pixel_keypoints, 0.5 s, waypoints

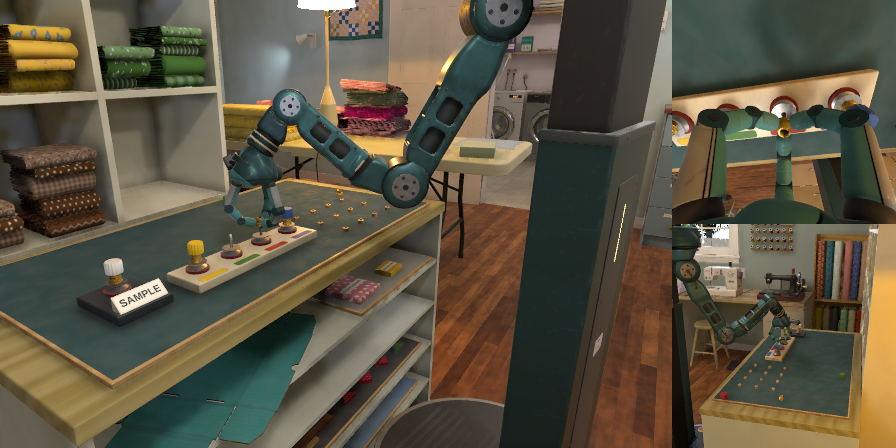R -153 5 939, 1 95 32, 95 -10 28, 15, tips 0 -15 136, 14 8 136, -14 8 136. Base. Camera 1145, -1 -95 -32

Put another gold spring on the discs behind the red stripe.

R421429506419515508429514504t500501499i498498499m502499499 B500500500
